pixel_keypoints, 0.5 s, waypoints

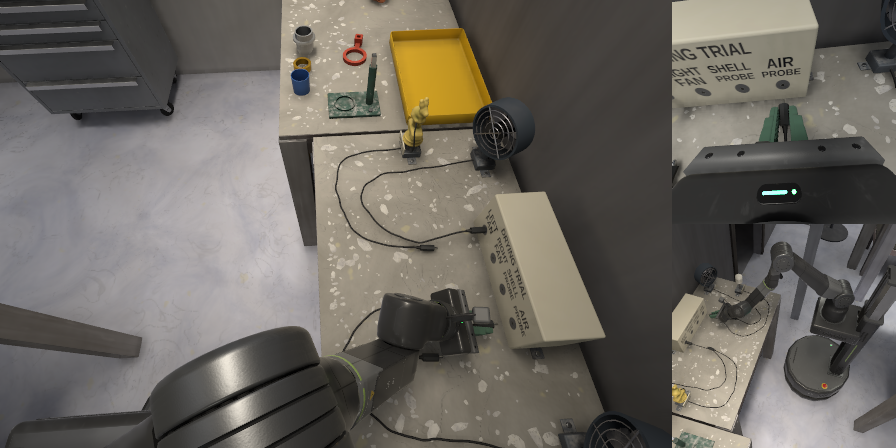R 293 199 636, 82 21 53, 6 89 -45, 14. Base. Camera 714, -1 -45 -89

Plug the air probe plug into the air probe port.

R616644502652641497655656506 B500500500
